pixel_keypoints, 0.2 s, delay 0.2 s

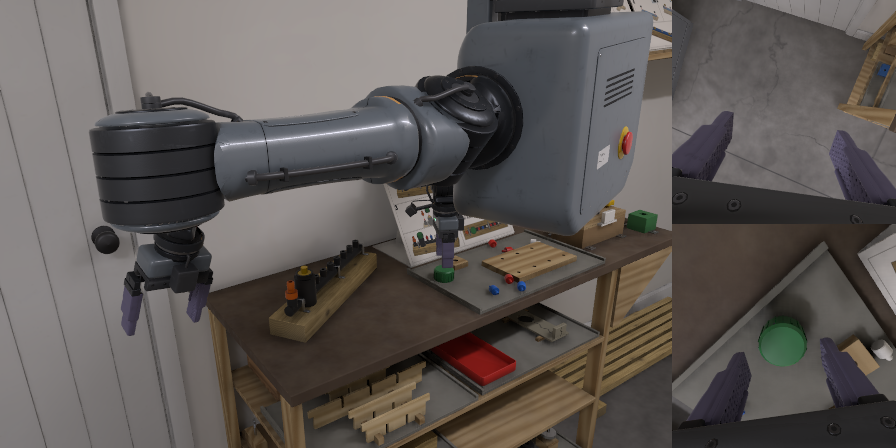R 287 87 1479, 5 93 36, -1 -36 93, 68. L -264 142 852, -29 86 41, 74 -7 67, 94. Base. Camera 692, -5 -93 -36

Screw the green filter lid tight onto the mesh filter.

R607499507613572507601553505 L341538500 B500500500
